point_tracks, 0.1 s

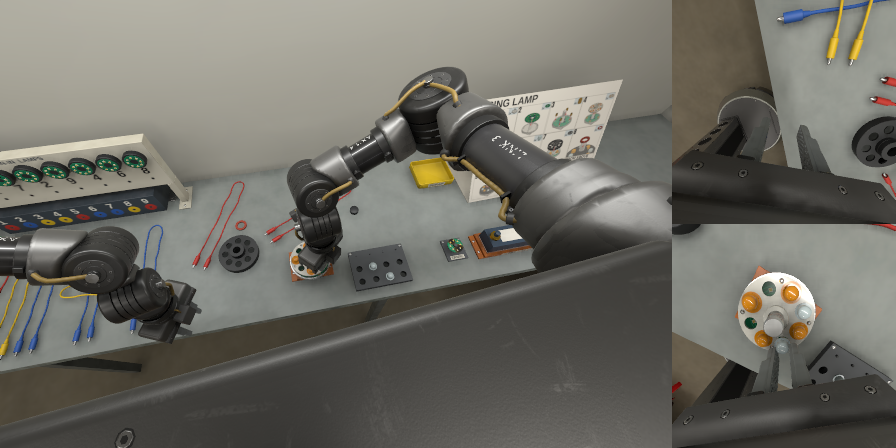R -34 99 723, 0 50 86, 56 -71 42, 16. L -333 222 646, 0 50 86, 20 -85 49, 38. Base. Head -15 60. Camera 1543, 0 -50 -87
0: (319.8, 240.6, 0.619)
1: (317.7, 267.2, 0.715)
2: (325.9, 256.4, 0.730)
10: (161.7, 306.9, 0.543)
11: (195.3, 307.1, 0.661)
12: (183.7, 333.0, 0.632)
base: (0.000, 0.000, 0.000)
head: (-0.263, 1.046)

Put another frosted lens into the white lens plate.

0: (320.0, 242.4, 0.627)
1: (318.3, 267.8, 0.724)
2: (325.5, 258.3, 0.738)
10: (161.7, 307.0, 0.543)
11: (195.3, 307.2, 0.661)
12: (183.7, 333.1, 0.632)
